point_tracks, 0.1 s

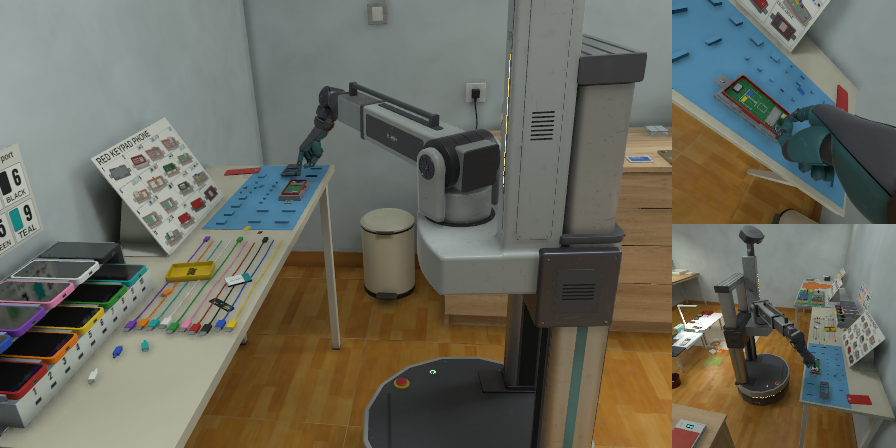R -58 -180 1817, 29 89 36, -94 20 28, 0, tips 33 78 94, 29 110 116, 5 29 74, -8 26 68, -19 29 66. Base. Camera 1405, -7 -91 -40
0: (305.3, 132.4, 1.774)
1: (319.8, 166.7, 1.815)
2: (314.1, 168.1, 1.820)
3: (0.033, 0.078, 0.094)
4: (0.029, 0.110, 0.116)
5: (0.005, 0.029, 0.074)
6: (-0.008, 0.026, 0.068)
7: (-0.019, 0.029, 0.066)
base: (0.000, 0.000, 0.000)

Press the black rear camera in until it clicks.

0: (306.9, 132.2, 1.772)
1: (323.0, 166.0, 1.811)
2: (317.3, 167.7, 1.817)
5: (0.005, 0.029, 0.075)
7: (-0.018, 0.028, 0.065)
